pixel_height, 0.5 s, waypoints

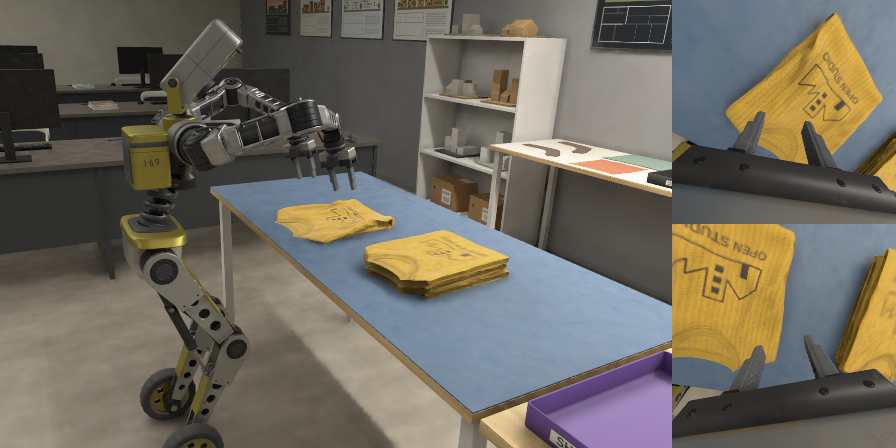R 39 468 1751, 24 97 0, 84 -21 -49, 55. L -95 488 1971, 25 97 -1, 84 -22 -50, 52. Base. Camera 646, 1 32 95, 100 -3 0

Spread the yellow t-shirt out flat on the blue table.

R321191172507564527500 L281193101509564527500 B500500500
